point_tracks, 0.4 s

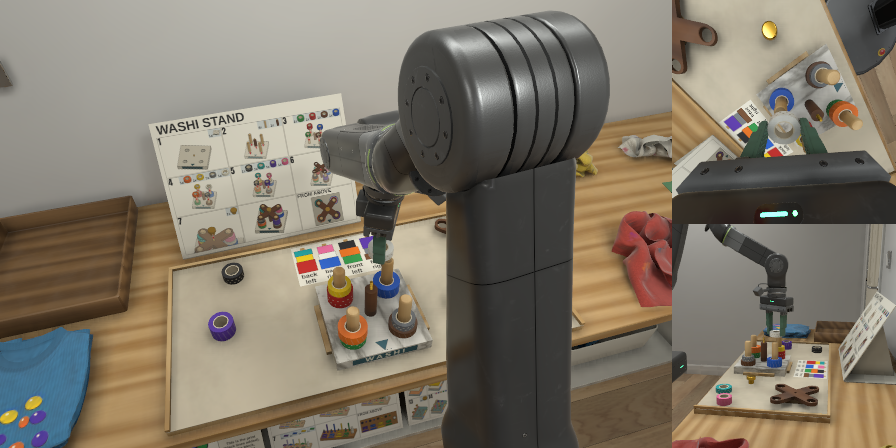R 83 41 811, 3 73 68, -26 66 -70, 44. Base. Camera 741, -3 -73 -68
0: (384.0, 193.7, 0.730)
1: (384.4, 233.6, 0.834)
2: (377.6, 258.5, 0.788)
base: (0.000, 0.000, 0.000)

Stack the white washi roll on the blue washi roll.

0: (391.3, 196.9, 0.736)
1: (391.1, 236.9, 0.838)
2: (385.1, 259.6, 0.797)
